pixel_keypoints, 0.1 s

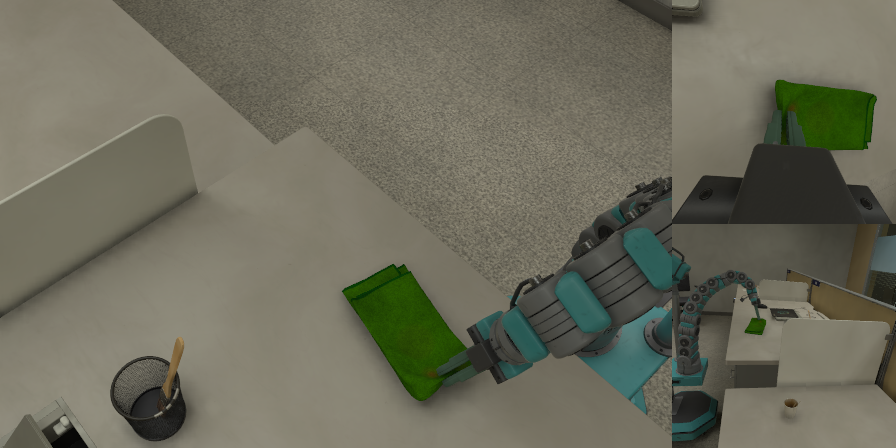R 161 215 1031, -44 46 77, -46 -85 25, 6. Camera 1851, 1 -59 -81

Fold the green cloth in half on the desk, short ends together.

R653638494611708489603688491
